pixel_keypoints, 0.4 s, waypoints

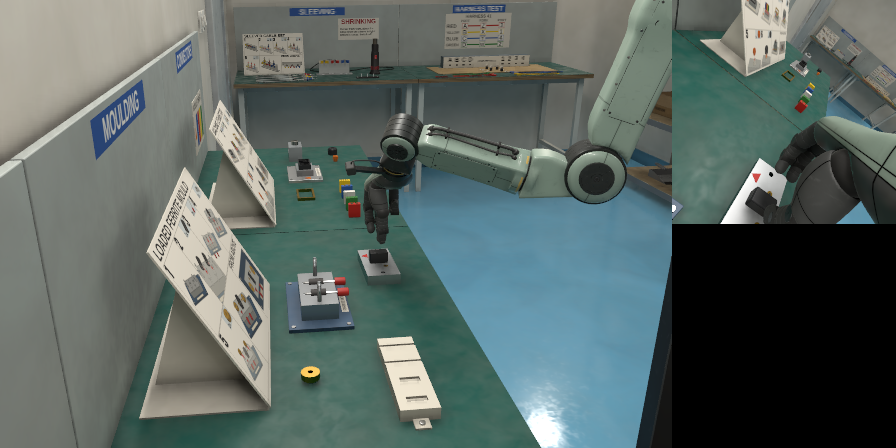R 92 14 1383, 2 94 35, -13 -34 93, 40, tips 20 27 148, 30 87 149, 8 86 149, -13 49 79. Base. Camera 597, -1 -94 -35

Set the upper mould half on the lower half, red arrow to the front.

R542437504544525502539508506t500498501i500499500m500500500r500500501 B500500500
